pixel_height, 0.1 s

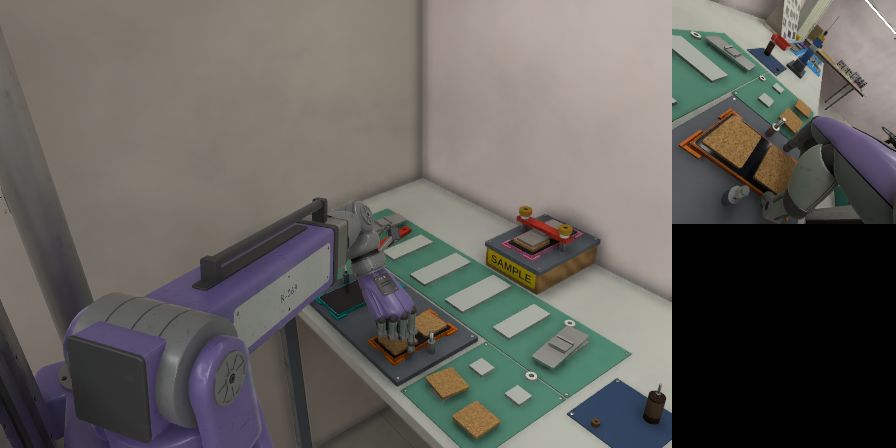R 64 735 848, 0 100 0, 55 0 -84, 37, tips 15 8 122, 15 85 123, 6 35 81, -9 31 75, -18 31 66. Base. Camera 766, -3 50 87, 100 7 0

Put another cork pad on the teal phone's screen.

R397336031500500500499t500500500i500500500m500501504r500500503l500500503
